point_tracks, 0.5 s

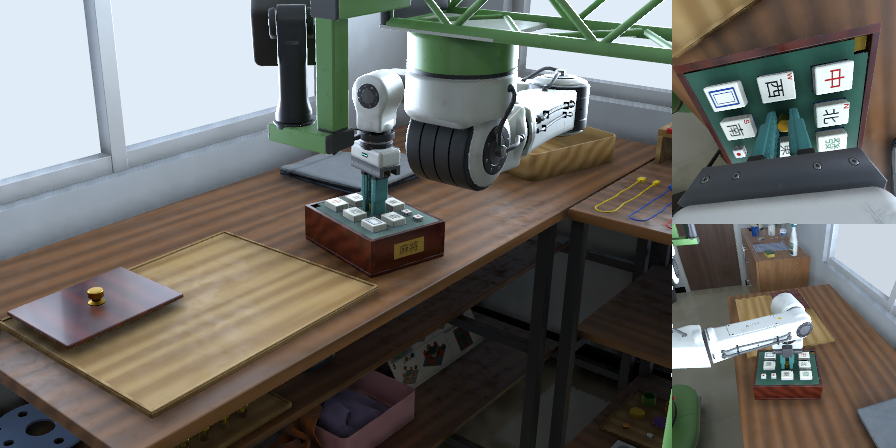R 74 -35 1647, -1 93 37, -56 -32 77, 17. Base. Camera 675, -1 -93 -38
0: (374.7, 145.4, 1.602)
1: (378.7, 207.9, 1.633)
2: (367.4, 202.1, 1.661)
base: (0.000, 0.000, 0.000)

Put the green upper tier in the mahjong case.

0: (372.8, 151.4, 1.606)
1: (376.5, 212.7, 1.641)
2: (368.0, 208.4, 1.662)
